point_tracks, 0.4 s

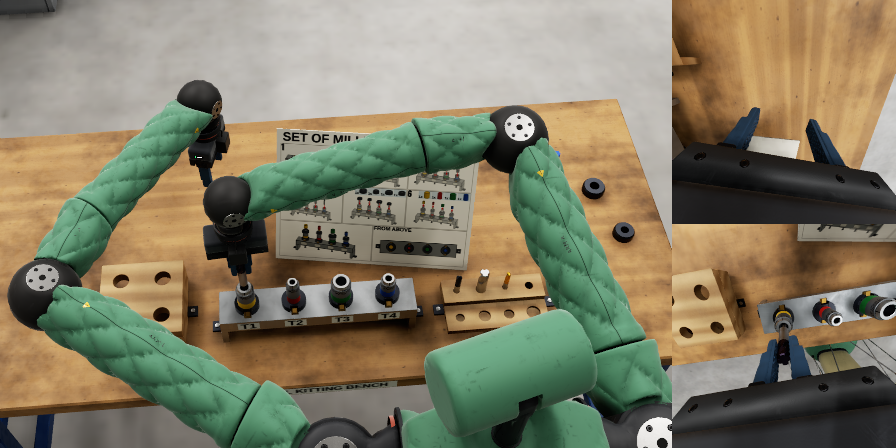R -180 82 1650, 1 58 82, 99 -13 8, 15. L -267 -120 1883, 1 57 82, 18 -81 56, 65. Base. Camera 2426, 0 -57 -82
0: (233.4, 230.4, 1.552)
1: (230.6, 267.7, 1.649)
2: (249.3, 265.2, 1.652)
10: (204.3, 131.0, 1.785)
11: (216.5, 152.4, 1.907)
12: (206.3, 183.0, 1.859)
base: (0.000, 0.000, 0.000)

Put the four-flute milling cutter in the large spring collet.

0: (234.4, 233.4, 1.560)
1: (235.3, 269.8, 1.657)
2: (245.8, 268.4, 1.659)
10: (204.8, 130.8, 1.784)
11: (216.9, 152.2, 1.907)
12: (206.7, 182.8, 1.859)
base: (0.000, 0.000, 0.001)
